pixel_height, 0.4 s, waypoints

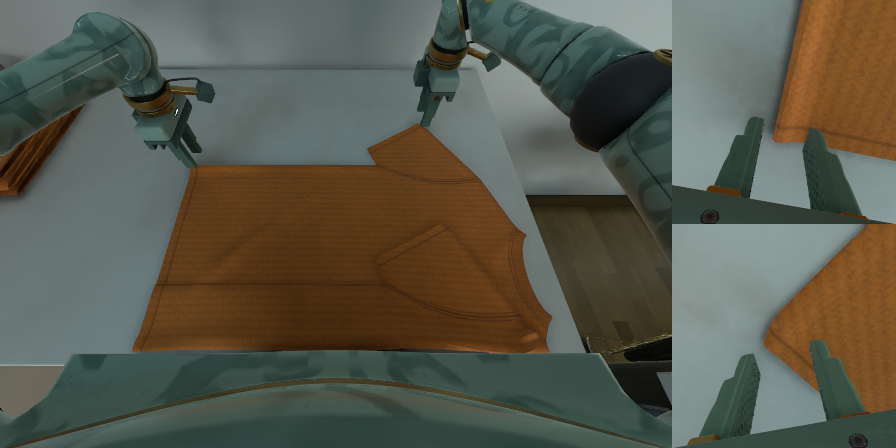R 203 419 499, 0 100 0, 0 0 -100, 39. L -302 421 377, -1 100 -1, 0 -1 -100, 32. Base. Head 0 63. Camera 471, 0 89 45, 100 0 0

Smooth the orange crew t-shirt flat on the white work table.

R419125015500499500500 L199166016500501500500 B500500500
